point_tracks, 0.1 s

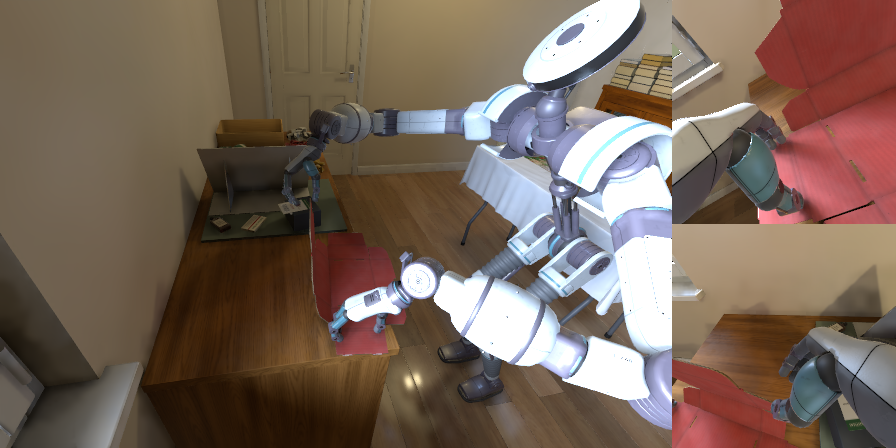R -99 -84 1042, 23 97 3, -97 22 6, 40, tips 21 28 153, 29 89 154, 6 89 154. L 60 278 846, -7 77 63, 99 -3 15, 84, tips 22 -6 153, 29 -111 154, 6 -110 154. Base. Camera 726, 4 -83 -56
0: (296.0, 161.1, 1.038)
1: (313.5, 195.2, 1.040)
2: (295.6, 199.4, 1.044)
3: (0.021, 0.028, 0.153)
4: (0.029, 0.089, 0.154)
5: (0.006, 0.089, 0.154)
10: (363.3, 300.2, 0.770)
11: (376.7, 326.9, 0.853)
12: (338.1, 330.0, 0.838)
13: (0.022, -0.006, 0.153)
14: (0.029, -0.111, 0.154)
15: (0.006, -0.110, 0.154)
base: (0.000, 0.000, 0.000)

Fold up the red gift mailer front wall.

0: (311.3, 157.9, 1.045)
1: (324.8, 193.5, 1.062)
2: (306.7, 195.6, 1.062)
3: (0.021, 0.027, 0.153)
10: (363.0, 305.6, 0.778)
11: (374.4, 331.2, 0.861)
12: (341.6, 334.3, 0.849)
13: (0.021, -0.014, 0.153)
15: (0.006, -0.101, 0.155)
